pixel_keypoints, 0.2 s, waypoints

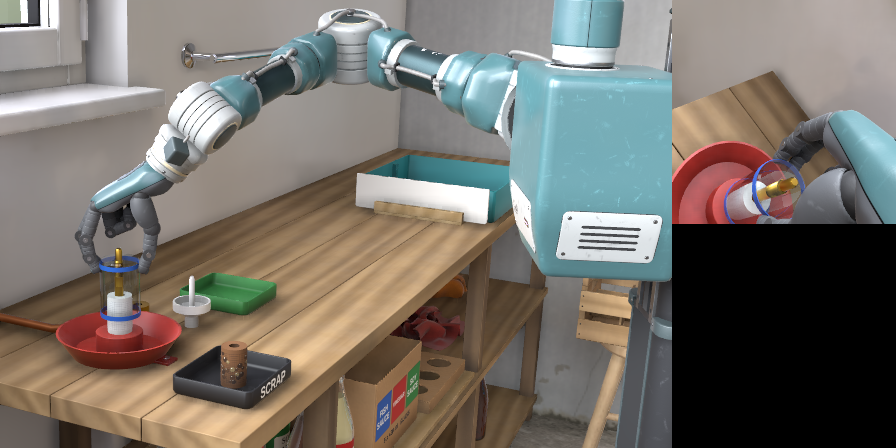R -283 51 1286, -6 97 25, -100 -6 0, 44, tips 15 17 124, 24 76 125, 6 77 125, -10 43 56, -22 41 51. Base. Camera 502, 4 -97 -25

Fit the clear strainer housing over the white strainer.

R285441503304576503267573503t501518497i499492499m500491498r500500500l501499501 B500500500
